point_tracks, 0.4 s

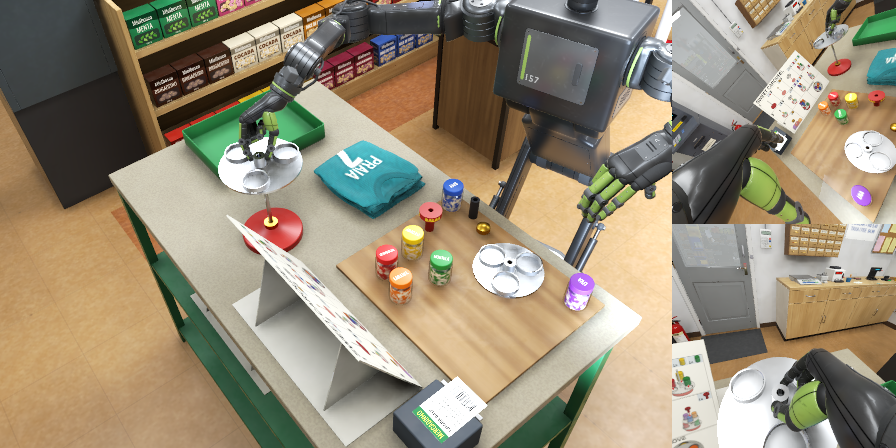R -168 -152 1374, 4 97 23, -100 4 2, 10, tips 15 30 124, 15 66 125, 6 45 62, -10 43 56, -22 42 51. L 469 -41 1040, 6 68 73, 98 -19 10, 96, tips 15 12 123, 21 -106 124, 4 -106 125, -13 -107 122, -28 -104 102. Base. Camera 1955, -6 -69 -73
0: (254.5, 98.2, 1.346)
1: (265.3, 153.5, 1.374)
2: (251.7, 154.0, 1.374)
3: (0.015, 0.030, 0.124)
4: (0.015, 0.066, 0.125)
5: (0.006, 0.045, 0.062)
6: (-0.010, 0.043, 0.056)
7: (-0.022, 0.042, 0.051)
10: (637.6, 142.5, 0.952)
11: (648.9, 192.1, 1.045)
12: (583.8, 205.1, 1.034)
13: (0.015, 0.012, 0.123)
14: (0.021, -0.106, 0.124)
15: (0.004, -0.106, 0.125)
16: (-0.013, -0.107, 0.122)
17: (-0.028, -0.104, 0.102)
base: (0.000, 0.000, 0.000)

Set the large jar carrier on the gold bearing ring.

0: (258.2, 119.1, 1.386)
1: (266.4, 172.4, 1.414)
2: (257.6, 172.8, 1.414)
3: (0.017, 0.050, 0.117)
4: (0.018, 0.046, 0.118)
5: (0.006, 0.045, 0.063)
7: (-0.022, 0.041, 0.051)
10: (637.7, 142.6, 0.952)
11: (649.0, 192.2, 1.045)
12: (584.0, 205.2, 1.034)
